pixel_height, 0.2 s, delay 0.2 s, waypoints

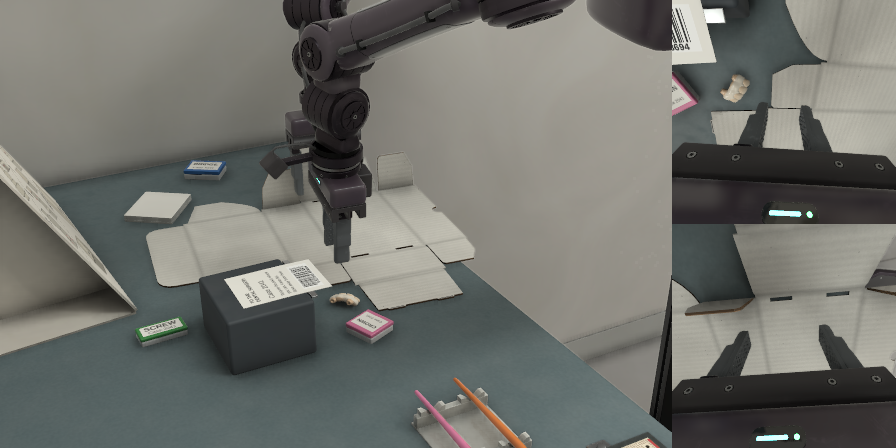R -35 564 1273, 0 100 0, 95 0 31, 78. L -17 557 1044, -3 99 10, -29 -10 95, 35. Base. Camera 614, -1 45 89, 100 3 0

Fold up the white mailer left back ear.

R325205010500499501500 L333269019499509500500 B500500500
